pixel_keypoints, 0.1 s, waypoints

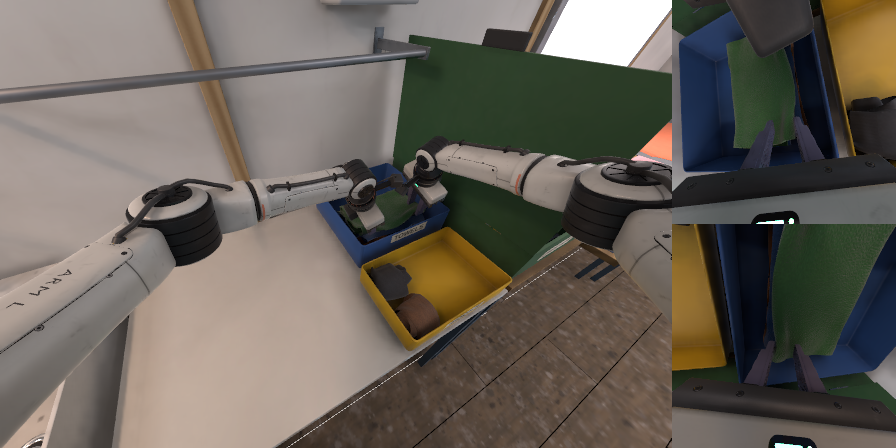R 261 -59 739, 16 38 91, -44 -80 41, 36. L 96 1 679, 21 35 91, 43 81 -41, 36. Base. Head 0 45. Camera 1359, 0 -71 -71

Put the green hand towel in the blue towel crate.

R584441496584482491574464494 L527473495536511489527489494 B500500500 E501500
